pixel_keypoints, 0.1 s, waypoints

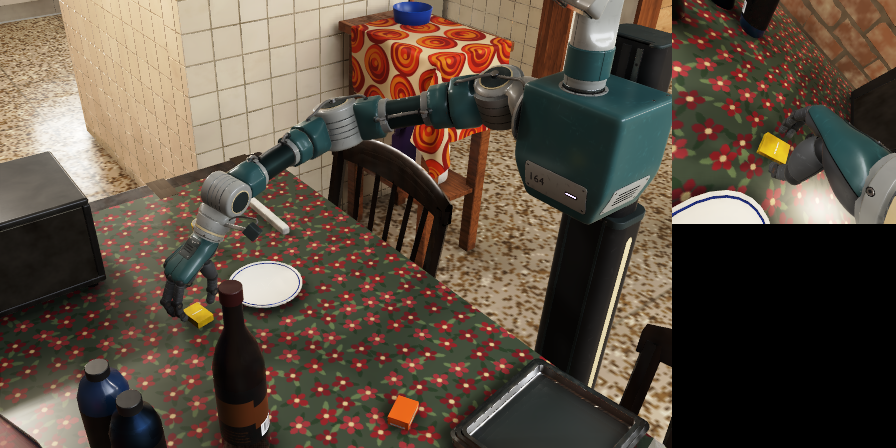R -265 154 1290, 1 84 54, -72 38 -58, 49, tips 15 15 124, 24 79 125, 6 79 125, -10 40 62, -21 39 57. Camera 856, 0 -84 -54

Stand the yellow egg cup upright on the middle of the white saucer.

R351521496373589495344610497t500500500i500500500m500499500r500500502l500500501
